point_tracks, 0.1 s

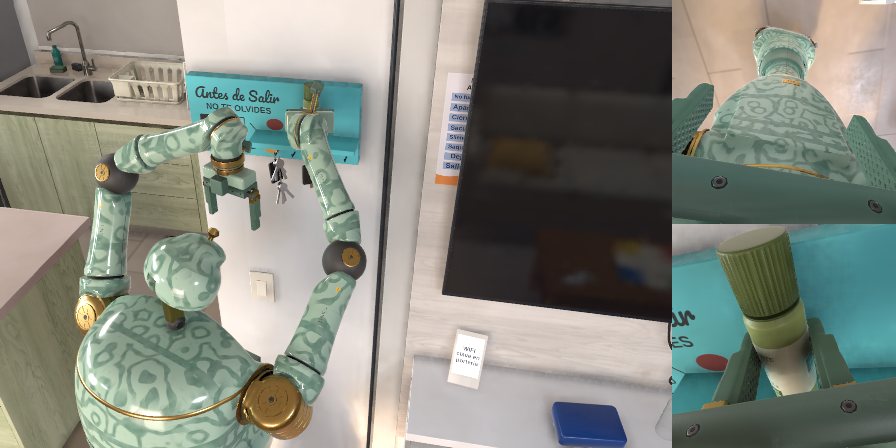R -61 -278 1442, 0 -39 92, 100 0 0, 38. L -227 -18 1291, -1 83 56, 85 30 -43, 110. Camera 1404, 1 -83 -56
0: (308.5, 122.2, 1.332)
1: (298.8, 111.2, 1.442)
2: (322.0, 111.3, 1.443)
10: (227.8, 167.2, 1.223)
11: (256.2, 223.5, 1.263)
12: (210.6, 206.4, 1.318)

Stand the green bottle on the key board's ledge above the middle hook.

0: (308.3, 124.5, 1.335)
1: (299.8, 113.3, 1.445)
2: (320.6, 113.4, 1.445)
10: (227.7, 167.2, 1.223)
11: (256.0, 223.5, 1.263)
12: (210.5, 206.4, 1.318)
